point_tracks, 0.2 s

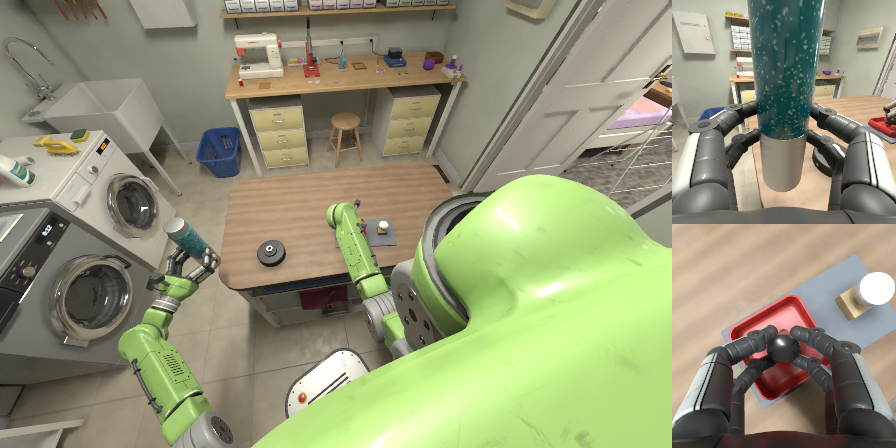R 72 14 930, 21 15 97, 90 36 -25, 12, tips 20 -14 145, 18 15 145, -18 16 145, -18 -17 145. L -426 87 699, 19 -79 58, 98 16 -11, 50, tips 18 33 146, 18 -34 146, -18 -34 146, -18 33 146. Base. Head -34 54. Camera 820, 0 -58 -81
0: (347.7, 221.9, 0.814)
1: (348.7, 224.9, 0.934)
2: (355.9, 227.7, 0.926)
3: (0.020, -0.014, 0.145)
4: (0.018, 0.015, 0.145)
5: (-0.018, 0.016, 0.145)
6: (-0.018, -0.017, 0.145)
10: (175.6, 287.8, 0.630)
11: (209.1, 252.8, 0.695)
12: (188.5, 249.0, 0.703)
13: (0.018, 0.033, 0.146)
14: (0.018, -0.034, 0.146)
15: (-0.018, -0.034, 0.146)
16: (-0.018, 0.033, 0.146)
base: (0.000, 0.000, 0.000)
head: (-0.597, 0.946)

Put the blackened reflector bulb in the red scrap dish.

0: (347.6, 221.8, 0.813)
1: (350.0, 225.3, 0.932)
2: (354.4, 227.0, 0.927)
3: (0.020, -0.015, 0.145)
4: (0.018, 0.016, 0.145)
5: (-0.018, 0.017, 0.145)
6: (-0.018, -0.017, 0.146)
10: (175.5, 287.7, 0.629)
11: (206.8, 252.2, 0.695)
12: (190.5, 249.2, 0.702)
13: (0.018, 0.005, 0.137)
14: (0.019, 0.007, 0.129)
15: (-0.017, 0.007, 0.129)
16: (-0.018, -0.007, 0.130)
